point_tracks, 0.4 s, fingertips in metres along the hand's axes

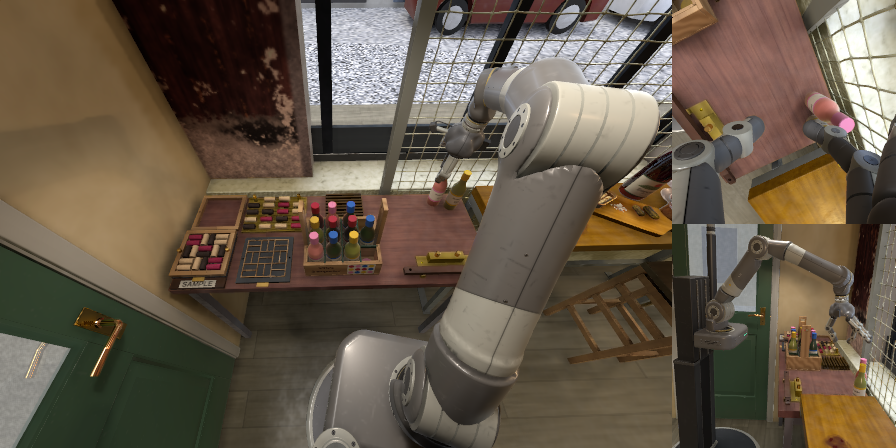R 352 -177 810, -7 48 87, 45 -77 46, 42, tips 0 -34 176, 30 119 162, 0 31 178, -30 125 157. Base. Camera 1664, 0 -60 -80
0: (460.6, 141.0, 0.705)
1: (439.6, 175.5, 0.796)
2: (444.2, 163.0, 0.824)
3 thumb: (0.000, -0.034, 0.176)
4 index: (0.030, 0.119, 0.162)
5 middle: (0.000, 0.031, 0.178)
6 ring: (-0.030, 0.125, 0.157)
base: (0.000, 0.000, 0.000)

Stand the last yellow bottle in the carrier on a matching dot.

0: (481.0, 140.0, 0.744)
1: (456.5, 170.5, 0.842)
2: (466.4, 161.1, 0.862)
4 index: (0.030, 0.124, 0.156)
5 middle: (0.000, 0.032, 0.177)
6 ring: (-0.030, 0.124, 0.157)
